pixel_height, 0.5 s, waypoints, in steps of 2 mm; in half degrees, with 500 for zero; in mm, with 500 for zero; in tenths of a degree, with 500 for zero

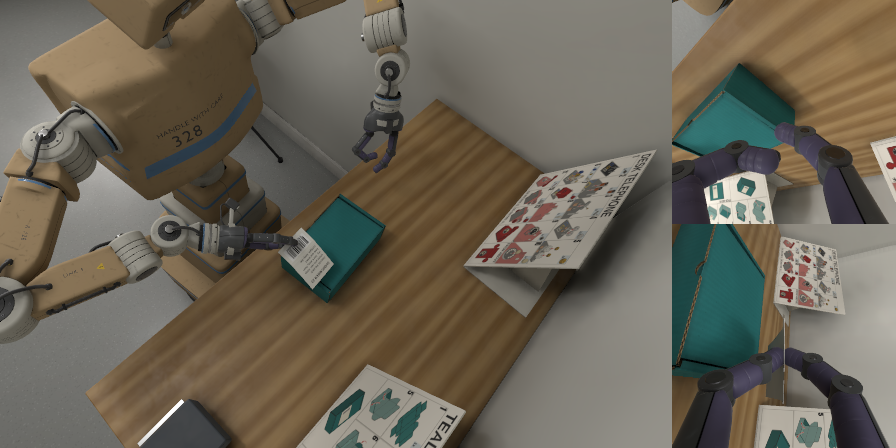R -34 747 344, 96 26 10, 27 -94 -22, 0, tips 0 -6 145, 0 5 146. L 165 760 564, 0 91 -42, 98 9 20, 0, tips 0 0 146, 0 -11 109. Base. Camera 1755, 7 88 47, 100 -8 0

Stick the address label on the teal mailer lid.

R315217500502500502500t500512494i500479489 L376165498t500501500i500499500 B500500500
